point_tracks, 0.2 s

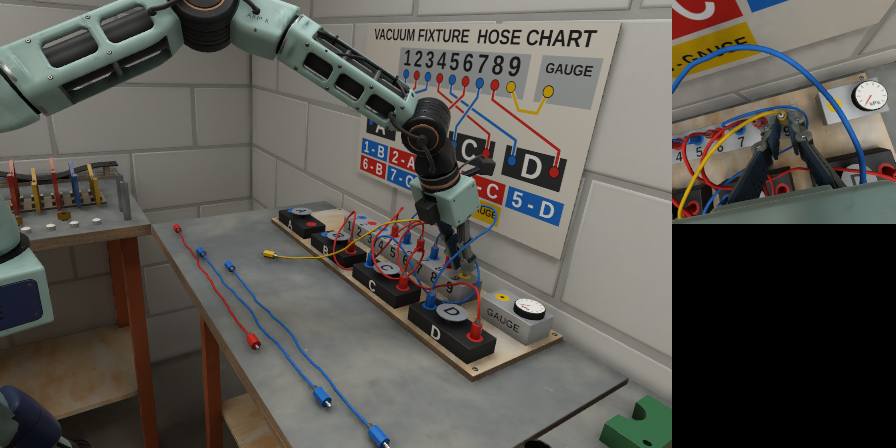R 229 67 839, 34 75 56, 53 34 -78, 14. Base. Camera 1287, 6 -93 -36
0: (447.4, 209.0, 0.771)
1: (453.9, 256.1, 0.852)
2: (467.9, 263.7, 0.826)
base: (0.000, 0.000, 0.000)

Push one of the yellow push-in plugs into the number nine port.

0: (445.7, 217.2, 0.780)
1: (454.1, 265.2, 0.855)
2: (462.2, 269.8, 0.840)
